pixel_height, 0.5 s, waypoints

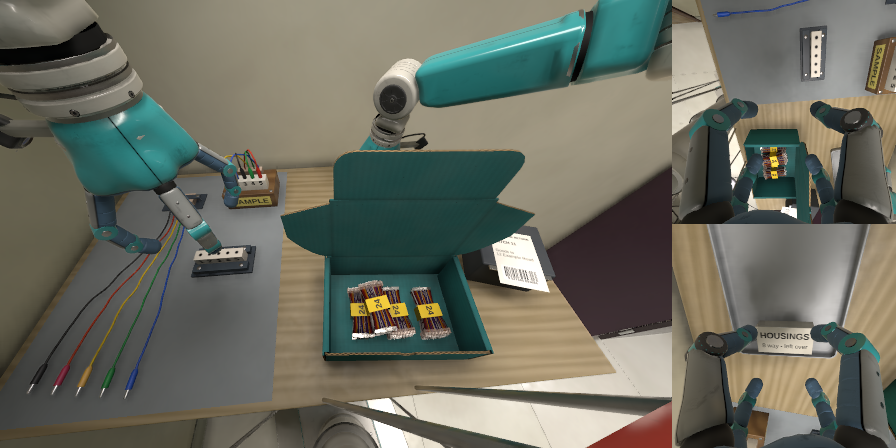R 80 368 394, -10 99 7, -52 1 -85, 74, tips 0 -44 123, 44 0 123, 0 44 123, -44 0 123. L -158 195 152, -1 100 0, -71 -1 71, 73, tips 0 43 123, 43 0 124, 0 -43 124, -44 0 123. Base. Head -17 53. Camera 439, 0 80 60, 100 0 0

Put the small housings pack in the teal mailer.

R366197023500500500499t500500500i500500500m500499500r499500500 L191219243500500500501t500500500i500500500m500500500r500500500
